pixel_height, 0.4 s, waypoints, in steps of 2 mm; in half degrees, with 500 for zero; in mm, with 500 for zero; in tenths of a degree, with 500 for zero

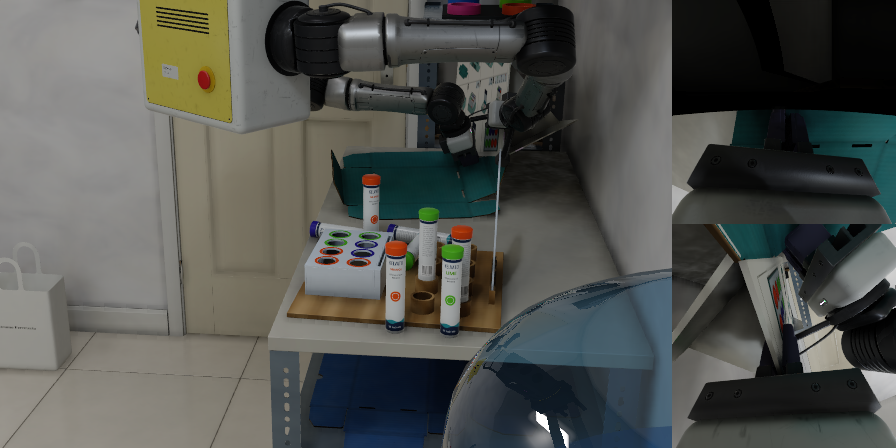R 361 487 2038, -15 36 92, -99 -11 -12, 3. L 314 601 2090, 41 88 25, -8 31 -95, 4. Base. Camera 1528, 0 34 94, 100 0 0

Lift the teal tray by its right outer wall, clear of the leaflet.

R499123518498503502497 L472160466506514504501 B500500500
